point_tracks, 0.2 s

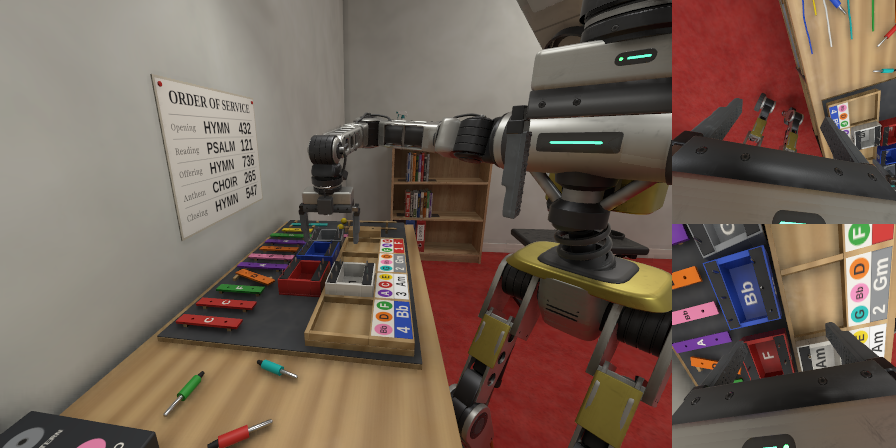R -12 31 726, 5 91 42, 98 3 -18, 110. L 207 -8 236, 3 96 29, -74 -17 65, 110. Base. Camera 351, -3 -96 -29
0: (326.8, 188.6, 0.676)
1: (304.1, 235.1, 0.738)
2: (356.7, 236.9, 0.714)
10: (638.5, 39.5, 0.201)
11: (506.3, 201.9, 0.278)
12: (730.0, 227.9, 0.194)
base: (0.000, 0.000, 0.000)

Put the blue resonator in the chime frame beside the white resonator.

0: (317.6, 188.1, 0.711)
1: (297.7, 231.1, 0.780)
2: (347.3, 232.5, 0.756)
10: (638.4, 40.0, 0.201)
11: (506.3, 202.4, 0.278)
12: (730.2, 228.4, 0.194)
